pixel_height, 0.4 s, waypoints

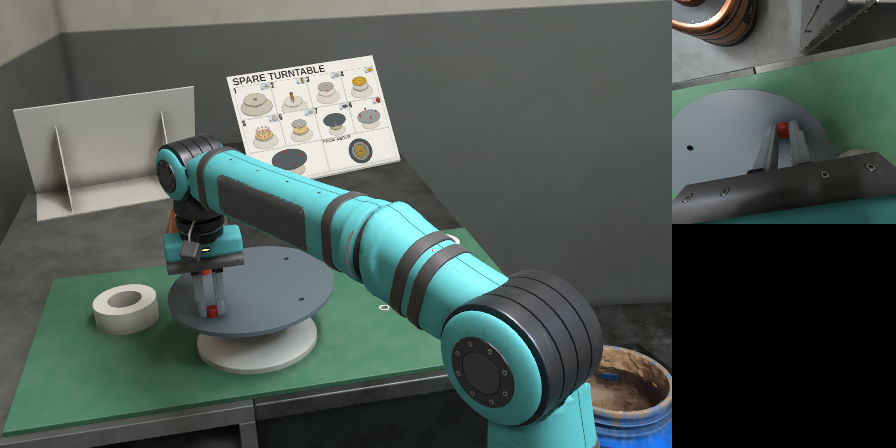R -220 575 1009, 0 100 0, -97 0 -23, 15. Camera 701, -2 41 91, 100 5 0

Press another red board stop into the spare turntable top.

R211314110500500500485
